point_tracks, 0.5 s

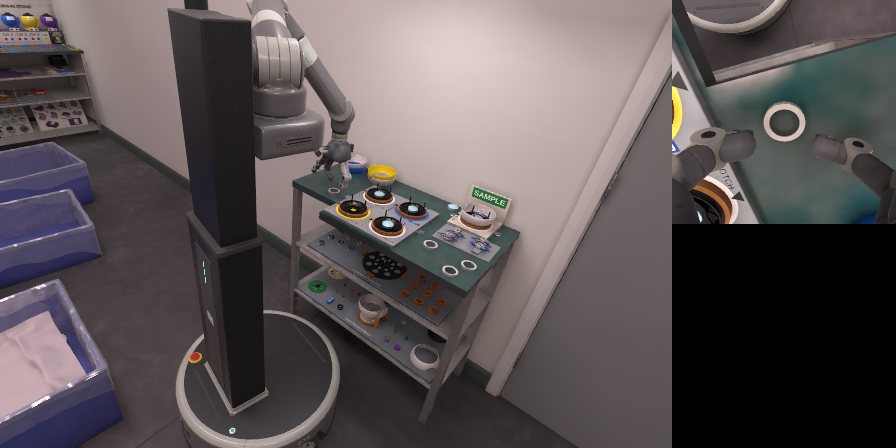R -4 -162 1458, -9 85 53, -51 -49 71, 47, tips 0 -36 158, 30 121 160, 0 34 160, -30 124 157. Base. Camera 674, 9 -84 -53
0: (336.9, 152.8, 1.394)
1: (338.5, 185.3, 1.434)
2: (329.8, 178.2, 1.481)
3: (0.000, -0.036, 0.158)
4: (0.030, 0.121, 0.160)
5: (0.000, 0.034, 0.160)
6: (-0.030, 0.124, 0.157)
base: (0.000, 0.000, 0.000)

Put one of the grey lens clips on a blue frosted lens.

0: (335.7, 160.3, 1.413)
1: (337.3, 192.2, 1.452)
2: (328.9, 185.0, 1.500)
3: (0.000, -0.037, 0.158)
4: (0.030, 0.125, 0.157)
